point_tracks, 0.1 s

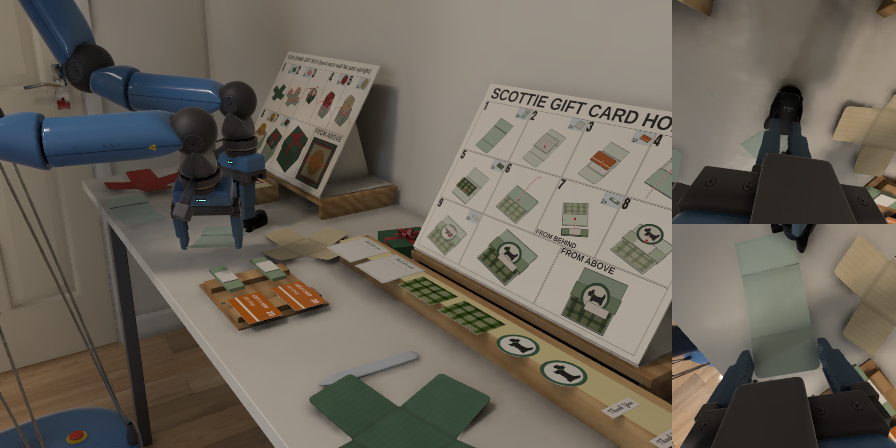R -222 27 1108, 0 77 64, 100 -1 2, 85. L -186 -26 1263, 1 94 35, 72 23 -65, 14. Base. Camera 452, -1 -94 -35
0: (201.5, 184.0, 1.032)
1: (181.2, 238.7, 1.108)
2: (240.3, 237.9, 1.109)
10: (239.7, 152.8, 1.221)
11: (248.8, 212.2, 1.252)
12: (238.2, 208.4, 1.274)
base: (0.000, 0.000, 0.000)

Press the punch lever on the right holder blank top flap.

0: (203.4, 184.0, 1.033)
1: (184.0, 238.6, 1.109)
2: (241.1, 237.8, 1.110)
10: (240.5, 158.6, 1.227)
11: (249.3, 217.7, 1.257)
12: (238.7, 213.9, 1.279)
